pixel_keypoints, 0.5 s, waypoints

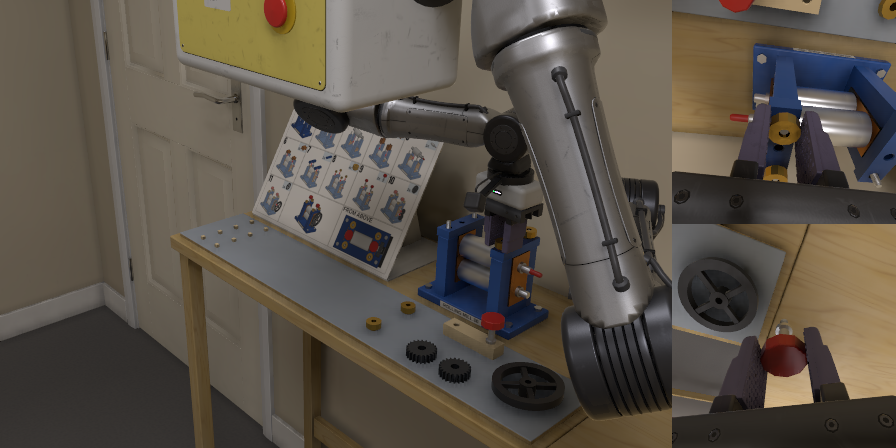R 345 138 1013, -1 91 41, 95 13 -29, 34. L 264 24 1224, -1 91 41, -62 -32 72, 25. Base. Camera 668, 1 -92 -40

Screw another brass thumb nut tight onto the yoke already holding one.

R776532499754655494770658504 L673413499657509507675533490 B500500500
